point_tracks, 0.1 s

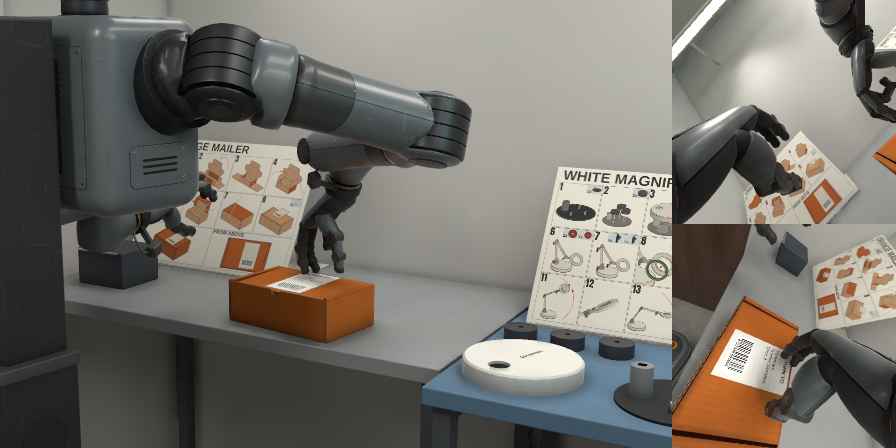R -19 73 1701, 14 99 5, -60 5 80, 68, tips 17 9 123, 28 95 124, 6 93 124, -13 40 67. L -249 -21 1737, 40 32 86, -42 90 -14, 53, tips 16 -12 124, 27 -82 125, 6 -82 125, -13 -41 66. Base. Camera 494, 1 -98 -19
0: (314.5, 197.2, 1.696)
1: (339.4, 263.9, 1.666)
2: (309.9, 264.7, 1.736)
3: (0.017, 0.009, 0.123)
4: (0.028, 0.095, 0.124)
5: (0.006, 0.093, 0.124)
6: (-0.013, 0.040, 0.067)
10: (160.3, 187.9, 1.634)
11: (188.1, 229.7, 1.732)
12: (206.1, 193.3, 1.742)
13: (0.016, -0.012, 0.124)
14: (0.027, -0.082, 0.125)
15: (0.006, -0.082, 0.125)
16: (-0.013, -0.041, 0.066)
base: (0.000, 0.000, 0.000)

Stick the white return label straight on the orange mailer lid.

0: (316.2, 183.6, 1.689)
1: (345.1, 249.9, 1.651)
2: (308.9, 252.1, 1.736)
3: (0.017, 0.002, 0.123)
4: (0.029, 0.104, 0.122)
5: (0.006, 0.106, 0.122)
10: (154.4, 184.8, 1.642)
11: (180.1, 231.2, 1.739)
12: (202.6, 185.7, 1.752)
13: (0.016, -0.002, 0.124)
14: (0.027, -0.091, 0.125)
15: (0.006, -0.092, 0.125)
16: (-0.013, -0.041, 0.067)
base: (0.000, 0.000, 0.001)
